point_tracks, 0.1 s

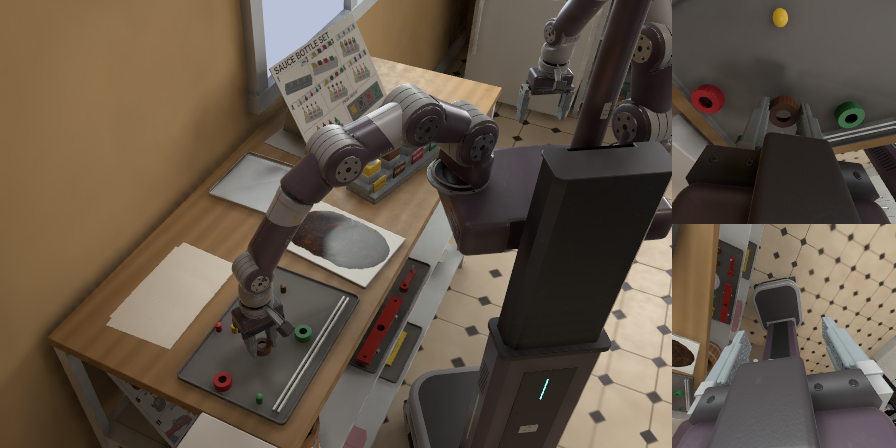R 511 -272 1622, 0 73 68, 99 -8 9, 94. L -157 255 1373, 0 74 68, 83 -38 42, 37. Base. Camera 1165, 0 -73 -68
0: (550.8, 71.0, 1.540)
1: (517.7, 115.3, 1.617)
2: (561.8, 112.4, 1.627)
10: (256.1, 306.8, 1.292)
11: (272.5, 337.6, 1.385)
12: (248.9, 349.9, 1.361)
base: (0.000, 0.000, 0.000)

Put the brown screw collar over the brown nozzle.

0: (550.9, 70.8, 1.541)
1: (517.8, 115.2, 1.617)
2: (561.9, 112.3, 1.627)
10: (268.3, 280.9, 1.313)
11: (275.8, 316.0, 1.399)
12: (268.8, 321.3, 1.389)
